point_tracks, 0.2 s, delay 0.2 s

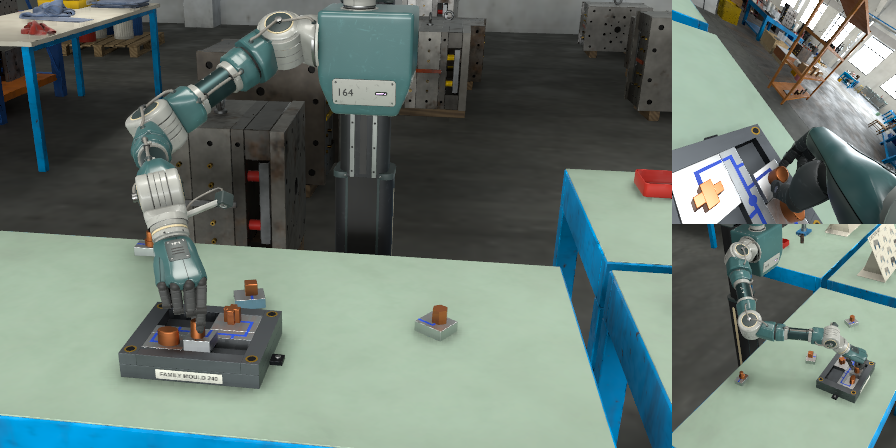R -224 156 1248, 8 95 31, 36 26 -90, 8, tips 15 30 124, 15 62 125, 6 45 63, -10 42 56, -22 41 51. Base. Camera 698, 1 -93 -37
0: (186.5, 250.2, 1.211)
1: (194.9, 316.6, 1.261)
2: (198.3, 323.2, 1.236)
3: (0.015, 0.030, 0.124)
4: (0.015, 0.062, 0.125)
5: (0.006, 0.045, 0.063)
6: (-0.010, 0.042, 0.056)
7: (-0.022, 0.041, 0.051)
base: (0.000, 0.000, 0.000)

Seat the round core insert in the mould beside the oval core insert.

0: (186.6, 258.2, 1.204)
1: (194.8, 323.4, 1.256)
2: (197.3, 328.8, 1.239)
3: (0.017, 0.049, 0.118)
4: (0.019, 0.043, 0.118)
6: (-0.010, 0.042, 0.057)
7: (-0.021, 0.041, 0.052)
